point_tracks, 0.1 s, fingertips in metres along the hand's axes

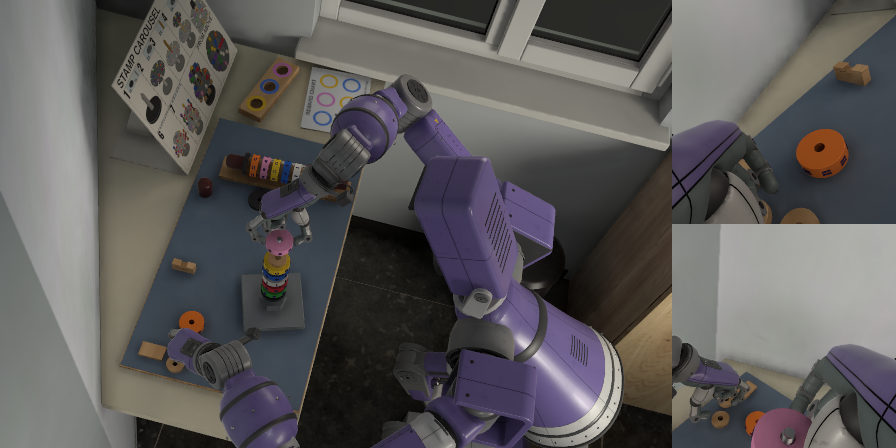R -107 38 1475, -10 79 61, -99 -3 -12, 31, tips 15 15 110, 16 78 110, 6 45 62, -10 43 56. L -280 265 1583, -5 43 90, 83 51 -20, 27, tips 16 -18 106, 16 -76 107, 6 -43 75, -10 -40 66. Base. Camera 1539, 12 -53 -84
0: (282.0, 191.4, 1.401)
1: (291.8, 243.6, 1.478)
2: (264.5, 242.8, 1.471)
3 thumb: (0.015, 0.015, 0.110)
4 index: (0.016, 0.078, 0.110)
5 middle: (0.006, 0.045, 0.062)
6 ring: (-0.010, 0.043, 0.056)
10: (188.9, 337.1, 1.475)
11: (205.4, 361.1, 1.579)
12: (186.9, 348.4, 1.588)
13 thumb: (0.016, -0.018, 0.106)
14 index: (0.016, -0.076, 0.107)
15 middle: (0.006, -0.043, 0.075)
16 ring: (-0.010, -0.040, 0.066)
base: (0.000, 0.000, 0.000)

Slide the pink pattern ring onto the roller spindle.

0: (281.7, 193.6, 1.407)
1: (287.6, 245.4, 1.483)
2: (268.4, 244.8, 1.478)
3 thumb: (0.015, 0.023, 0.109)
4 index: (0.017, 0.071, 0.109)
6 ring: (-0.011, 0.042, 0.056)
10: (188.9, 337.1, 1.475)
11: (205.4, 361.1, 1.579)
12: (186.8, 348.4, 1.588)
13 thumb: (0.016, -0.017, 0.106)
14 index: (0.016, -0.075, 0.107)
15 middle: (0.006, -0.043, 0.074)
16 ring: (-0.010, -0.041, 0.066)
